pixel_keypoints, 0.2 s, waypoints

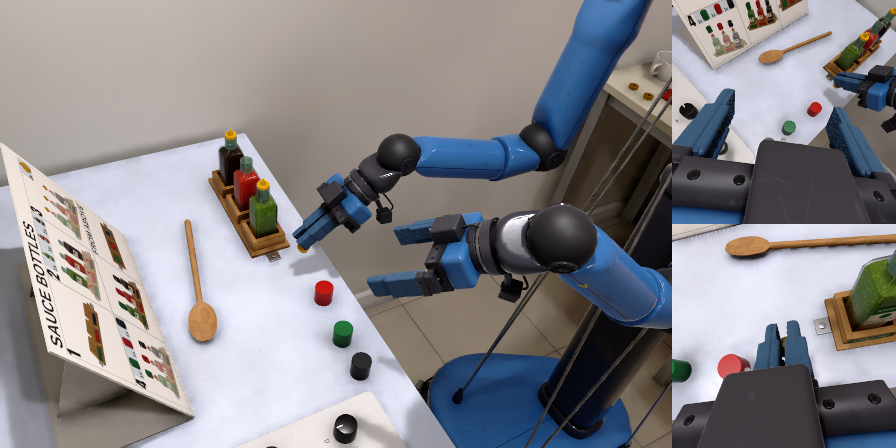R -58 25 1123, -75 65 15, -44 -65 62, 8. L 76 47 836, -80 14 59, 40 -61 69, 94. Base. Camera 876, 8 -72 -69

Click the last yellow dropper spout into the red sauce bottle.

R512409483462478489459467485 B500500500
